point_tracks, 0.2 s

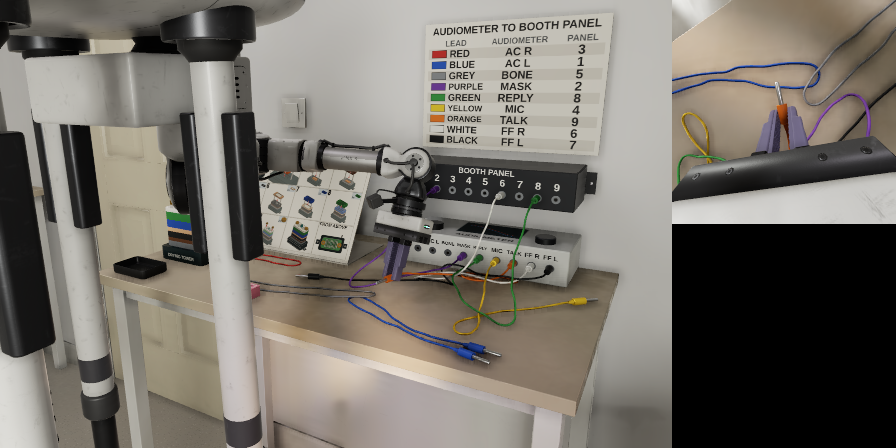R 113 100 1107, -23 97 1, -69 -17 70, 12. Base. Camera 438, -1 -97 -26
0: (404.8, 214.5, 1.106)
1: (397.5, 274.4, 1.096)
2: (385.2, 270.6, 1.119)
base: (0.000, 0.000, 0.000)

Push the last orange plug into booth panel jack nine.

0: (402.0, 199.3, 1.104)
1: (398.1, 259.2, 1.093)
2: (388.9, 257.8, 1.103)
